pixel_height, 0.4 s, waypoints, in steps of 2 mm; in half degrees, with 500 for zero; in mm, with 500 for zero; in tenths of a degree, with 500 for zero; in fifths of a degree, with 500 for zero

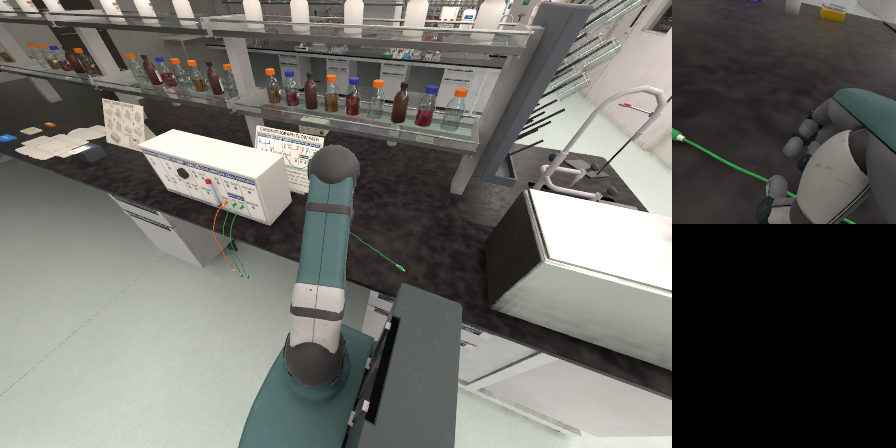R 12 713 721, -36 87 34, 65 -3 76, 11, tips 17 29 107, 17 66 108, 6 44 74. Base. Head -66 46. Camera 1595, 0 72 70, 100 0 0

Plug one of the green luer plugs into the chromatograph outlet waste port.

R324212432506499512501t500500500i499500501m500500500 B500500500 E501500
